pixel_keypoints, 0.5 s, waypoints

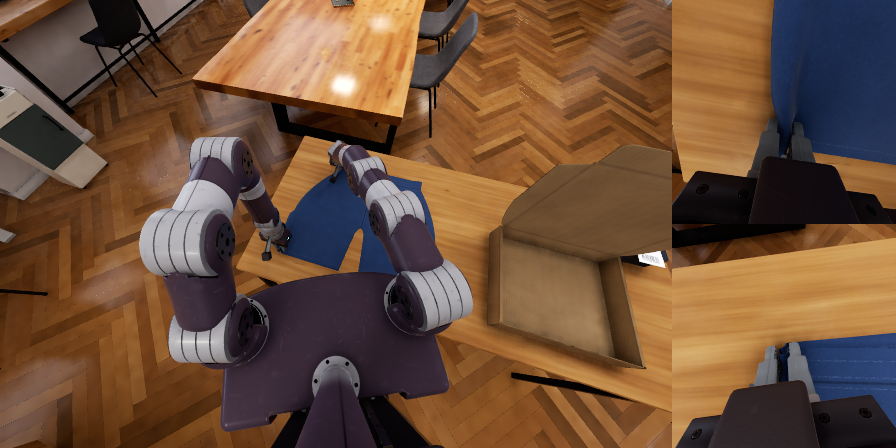R 37 -261 1053, 12 -4 99, 97 20 -11, 14. L -202 82 885, 0 46 89, 95 27 -14, 16. Base. Camera 840, 0 -45 -89

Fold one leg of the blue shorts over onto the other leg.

R508403501508411500512413501 L441512502451534503445531501 B500500500
